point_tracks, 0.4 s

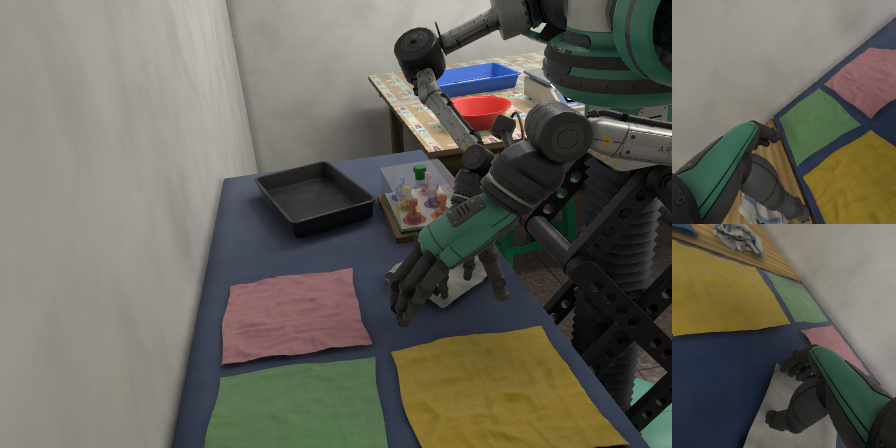R 217 106 1040, 10 90 42, -75 35 -56, 60, tips 15 9 125, 21 84 126, 4 85 125, -13 84 122, -28 87 110. L 134 87 660, 11 88 45, 99 -13 1, 96, tips 15 12 123, 21 -102 125, 4 -107 125, -13 -107 122, -28 -103 103. Base. Camera 608, -11 -89 -44
0: (452.6, 221.8, 0.989)
1: (467.2, 272.4, 1.062)
2: (439.6, 290.1, 1.017)
3: (0.015, 0.009, 0.125)
4: (0.021, 0.084, 0.126)
5: (0.004, 0.085, 0.125)
6: (-0.013, 0.084, 0.122)
7: (-0.028, 0.087, 0.110)
10: (448.4, 204.6, 0.606)
11: (499.5, 291.2, 0.661)
12: (400.6, 304.0, 0.659)
13: (0.015, 0.012, 0.123)
14: (0.021, -0.102, 0.125)
15: (0.004, -0.107, 0.125)
16: (-0.013, -0.107, 0.122)
17: (-0.028, -0.103, 0.103)
base: (0.000, 0.000, 0.000)

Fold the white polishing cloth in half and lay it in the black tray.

0: (452.3, 224.2, 0.991)
1: (466.9, 274.5, 1.064)
2: (439.2, 292.3, 1.019)
6: (-0.013, 0.085, 0.122)
10: (448.4, 204.6, 0.606)
11: (499.6, 291.2, 0.661)
12: (400.7, 304.0, 0.659)
13: (0.015, 0.011, 0.123)
14: (0.021, -0.106, 0.124)
16: (-0.013, -0.107, 0.121)
